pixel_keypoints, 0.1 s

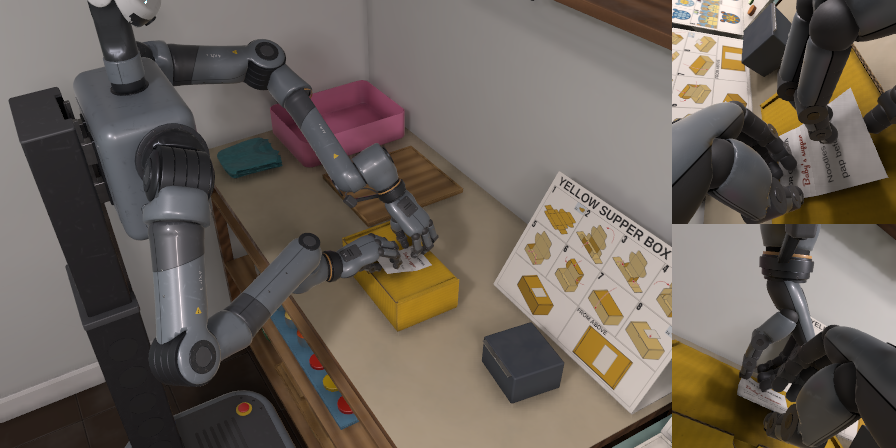R 104 81 1544, 58 34 74, 70 -67 -25, 21, tips 17 28 124, 25 66 125, 6 66 124, -14 65 121. L 170 52 1591, 13 62 77, -71 -49 52, 16, tips 17 -31 124, 25 -63 125, 6 -63 124, -14 -64 121. Base. Camera 1123, -6 -79 -61

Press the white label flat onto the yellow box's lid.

R516529500540564500553546500t500500500i500500500m500500500r500500500 L572491504565531506581548502t500500500i502475503m500500500r500500500 B500500500
